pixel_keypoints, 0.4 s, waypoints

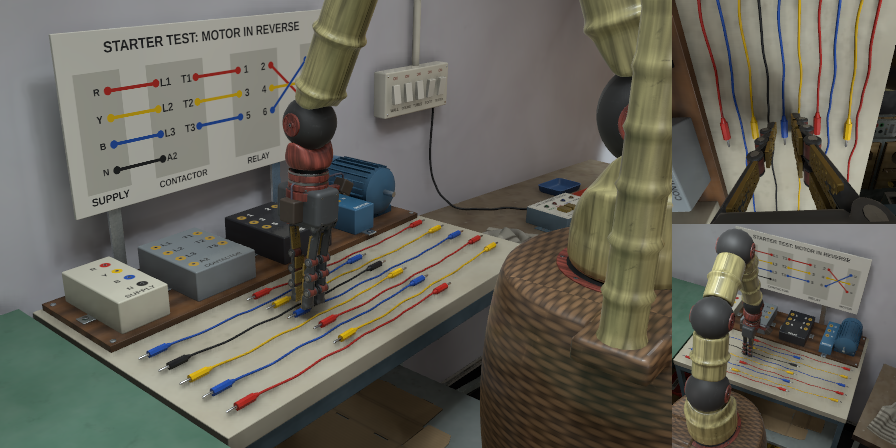R -50 110 1184, -4 95 30, 75 23 -63, 22. Base. Camera 561, -1 -93 -35

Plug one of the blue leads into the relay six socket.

R472513506462611504477621507 B500500500
